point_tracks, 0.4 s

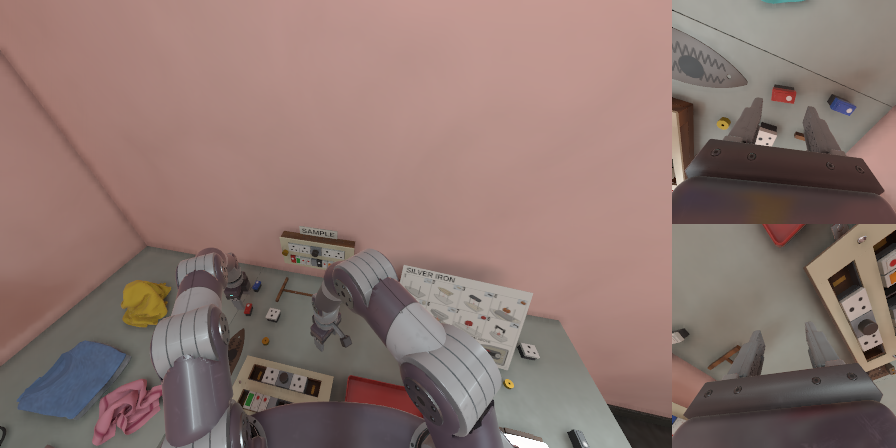R -32 386 755, -2 77 63, -61 49 -62, 58. L -376 305 908, 0 77 64, 2 -64 77, 58. Base. Camera 914, 0 -77 -64
0: (325.2, 319.5, 0.680)
1: (332.7, 328.4, 0.779)
2: (317.9, 347.0, 0.731)
10: (233.7, 280.5, 0.831)
11: (245.4, 289.9, 0.938)
12: (239.0, 307.3, 0.879)
base: (0.000, 0.000, 0.000)

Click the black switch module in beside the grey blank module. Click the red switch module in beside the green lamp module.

0: (365.0, 311.3, 0.698)
1: (370.6, 323.8, 0.790)
2: (352.5, 335.4, 0.759)
10: (235.2, 284.8, 0.846)
11: (246.5, 293.5, 0.953)
12: (240.2, 310.8, 0.893)
